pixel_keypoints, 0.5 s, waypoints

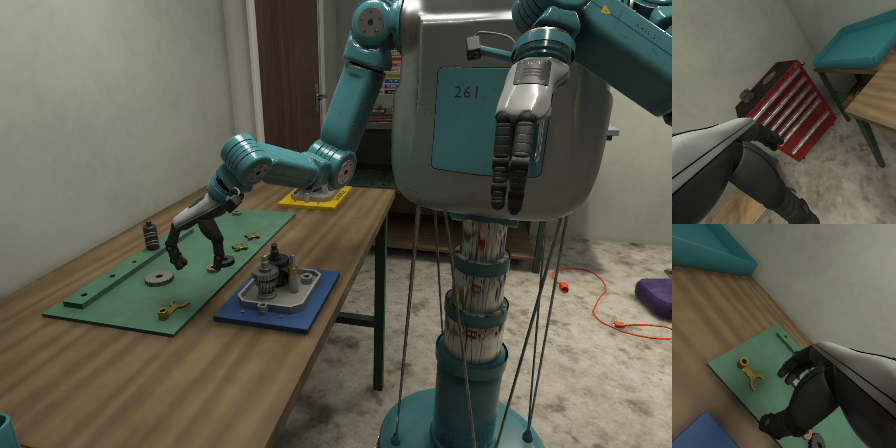R -257 71 871, 1 93 37, -99 -5 14, 55, tips 15 11 125, 24 82 125, 7 82 126. L 198 -45 531, 2 93 37, 40 -34 85, 96, tips 15 12 123, 21 -106 124, 4 -106 125. Base. Camera 471, -2 -93 -37

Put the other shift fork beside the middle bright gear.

R322493468351589465312580475t500500500i500500500m500500500 L684275500
